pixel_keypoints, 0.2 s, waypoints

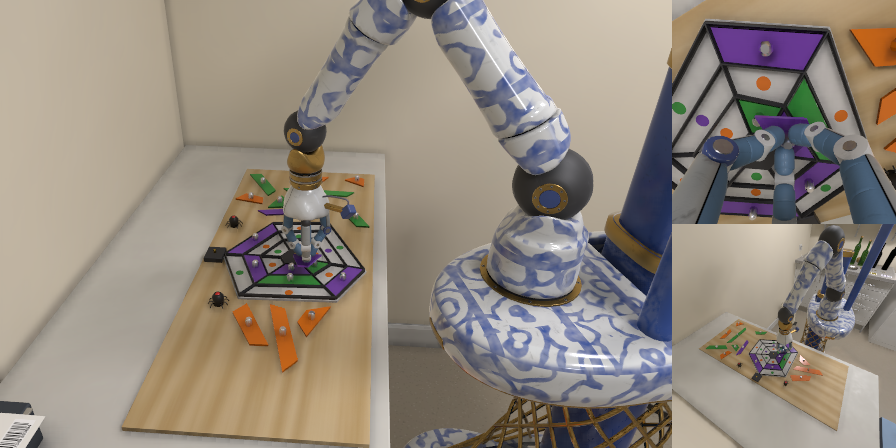R -57 54 1083, -1 86 51, -86 25 -45, 7, tips 0 -8 146, 11 7 147, -11 7 146. Base. Camera 675, 2 -86 -51

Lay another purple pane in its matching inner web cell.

R464440553469514549461519552t500509495i490493494m510494495
